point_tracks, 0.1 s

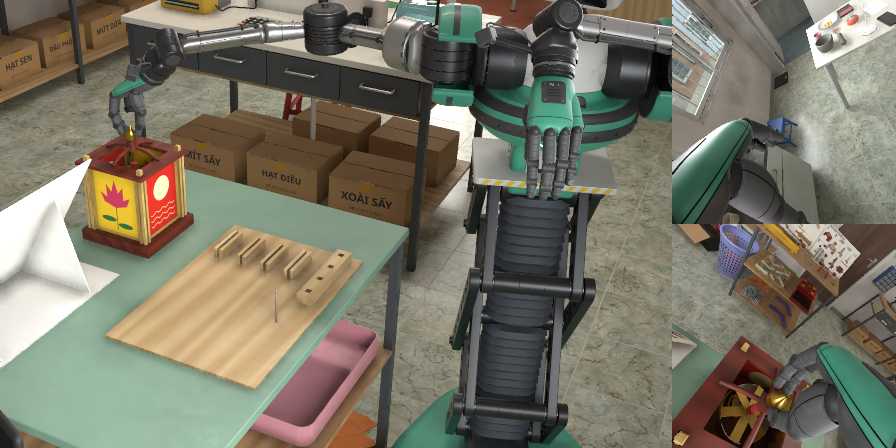R -446 -206 1924, -3 87 49, -90 -24 36, 22, tips 15 28 125, 24 65 125, 6 65 126, -10 41 62, -22 40 57. L 288 -77 1299, -3 86 50, 11 -50 86, 96, tips 15 12 123, 21 -106 124, 4 -106 125, -13 -107 122, -28 -104 102. Base. Camera 1056, 3 -87 -50
0: (124.7, 75.2, 1.865)
1: (137.2, 130.0, 1.916)
2: (121.5, 126.2, 1.931)
3: (0.015, 0.028, 0.125)
4: (0.024, 0.065, 0.125)
5: (0.006, 0.065, 0.126)
6: (-0.010, 0.041, 0.062)
7: (-0.022, 0.040, 0.057)
10: (544.4, 93.7, 1.238)
11: (528.8, 153.4, 1.349)
12: (535.0, 188.9, 1.249)
13: (0.015, 0.012, 0.123)
14: (0.021, -0.106, 0.124)
15: (0.004, -0.106, 0.125)
16: (-0.013, -0.107, 0.122)
17: (-0.028, -0.104, 0.102)
base: (0.000, 0.000, 0.000)

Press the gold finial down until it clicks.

0: (124.9, 71.1, 1.859)
1: (135.2, 125.5, 1.913)
2: (123.3, 122.5, 1.924)
3: (0.015, 0.034, 0.125)
4: (0.023, 0.061, 0.125)
5: (0.006, 0.061, 0.126)
6: (-0.010, 0.040, 0.066)
7: (-0.021, 0.039, 0.060)
10: (544.7, 93.7, 1.238)
11: (529.0, 153.5, 1.349)
12: (535.2, 188.9, 1.249)
